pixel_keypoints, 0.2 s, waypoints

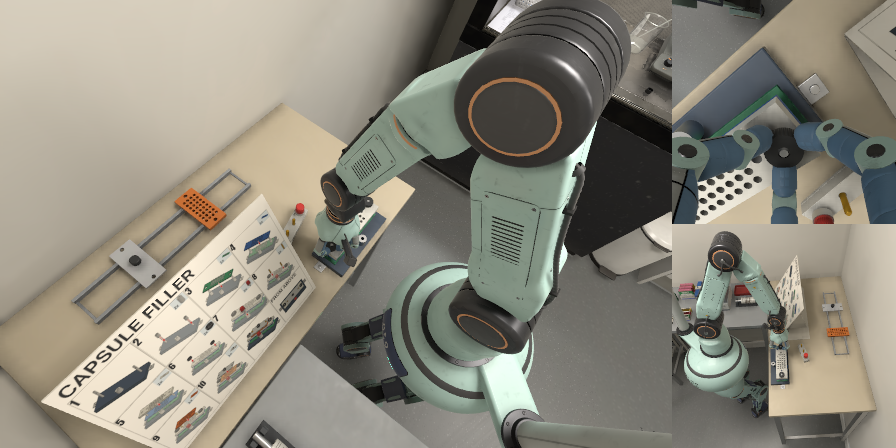R -10 48 816, -13 47 87, -96 -28 1, 19, tips 0 -17 146, 16 7 146, -15 9 146. Base. Camera 812, 13 -47 -87

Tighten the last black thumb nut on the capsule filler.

R502492499500535495490523503t500527484i467484476m531480475 B500500500
